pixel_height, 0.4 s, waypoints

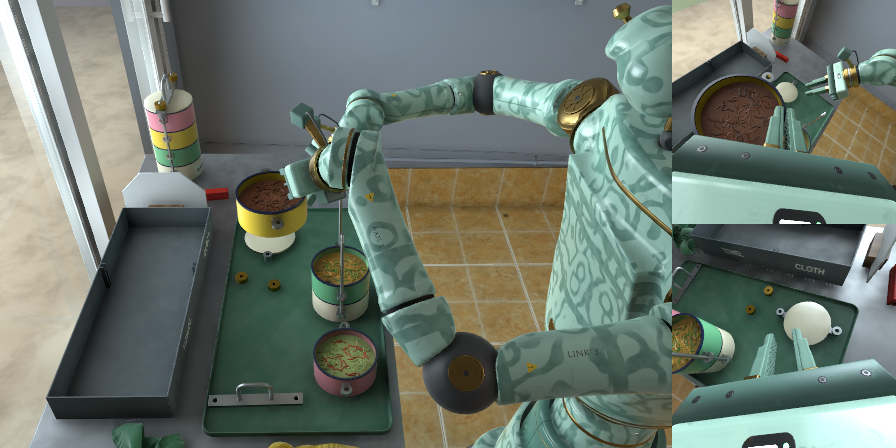R -60 777 1028, -58 71 -39, -56 -1 83, 24. L -51 574 800, -37 64 67, 87 -1 49, 4. Base. Camera 906, 0 64 77, 100 0 0

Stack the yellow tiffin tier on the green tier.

R304194129 L385158341501509501496 B500500500
